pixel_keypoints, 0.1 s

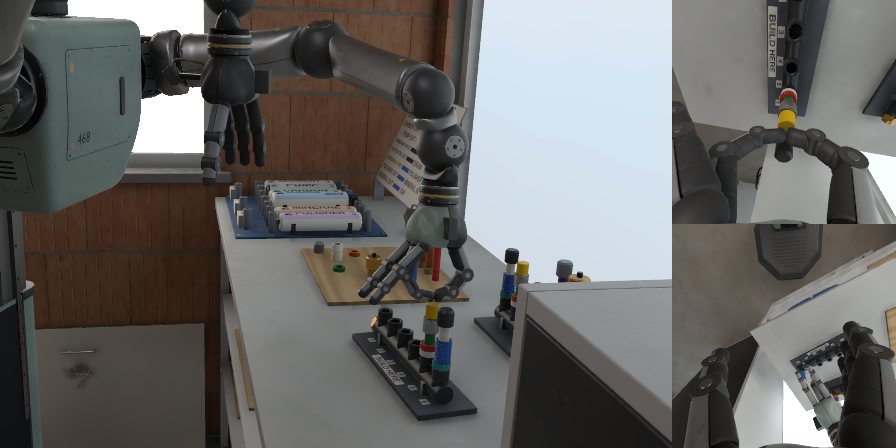R -149 -84 1074, -4 96 27, 20 -25 95, 126, tips 0 -75 145, 23 74 147, 0 74 147, -23 74 147. L 145 116 1168, -5 99 12, 95 1 31, 0, tips 0 11 129, 23 -103 129, 0 -5 131, -23 -103 129. Base. Camera 573, 4 -96 -27

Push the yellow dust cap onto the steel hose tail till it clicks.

R393278500374424500409396500 L599497500t500495500i500501500m500501500r500500500 B500500500
